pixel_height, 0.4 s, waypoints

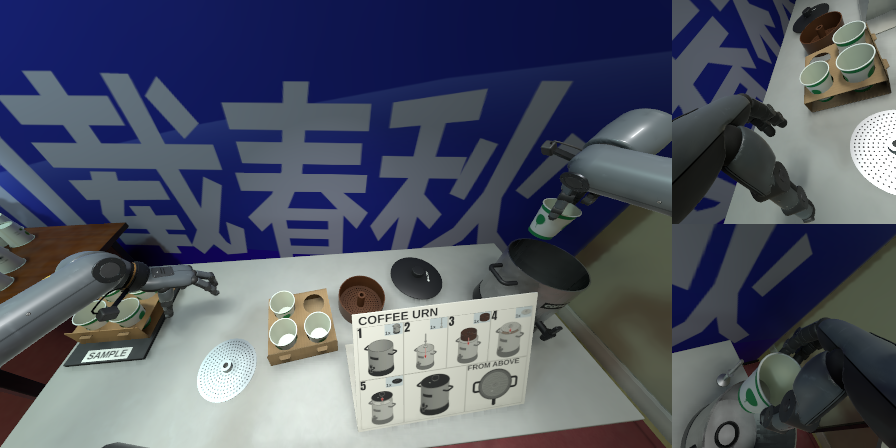R 542 325 434, 2 100 0, 79 -2 61, 65, tips 17 7 123, 27 89 124, 6 90 124, -13 41 66. L -379 540 314, 0 100 -1, -77 -1 -64, 94, tips 17 8 123, 29 -102 124, 6 -102 125, -13 -41 66. Base. Camera 708, 0 66 75, 100 0 0

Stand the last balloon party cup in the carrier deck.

R503198411500490501498t501502500i500499500m500499500r500500499 L191299167500500500499t500500500i500500500m500500500r500500499 B500500500
